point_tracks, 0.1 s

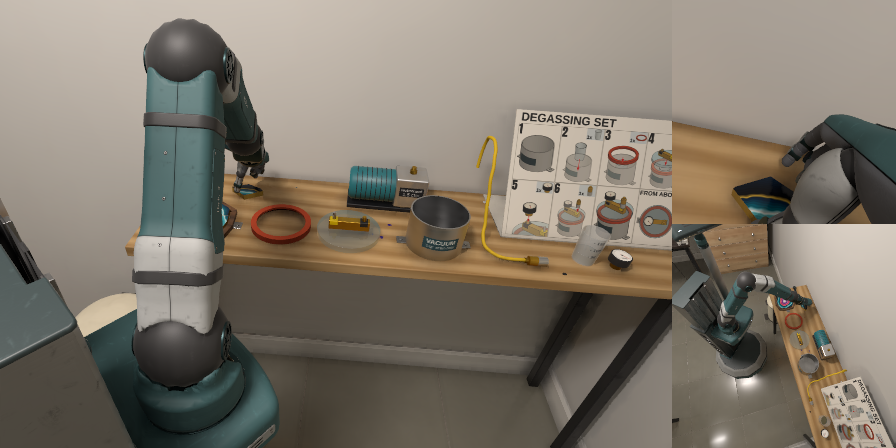R -230 -112 1089, -37 65 67, 42 -52 74, 43, tips 15 7 124, 15 87 126, 7 44 74. Camera 610, 6 -80 -59
0: (257.6, 143.8, 1.009)
1: (238.9, 185.3, 1.065)
2: (253.1, 174.4, 1.112)
3: (0.015, 0.007, 0.124)
4: (0.015, 0.087, 0.126)
5: (0.007, 0.044, 0.074)

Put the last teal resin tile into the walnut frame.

0: (262.0, 151.0, 1.004)
1: (238.4, 186.1, 1.069)
2: (255.3, 176.1, 1.112)
4: (0.015, 0.088, 0.126)
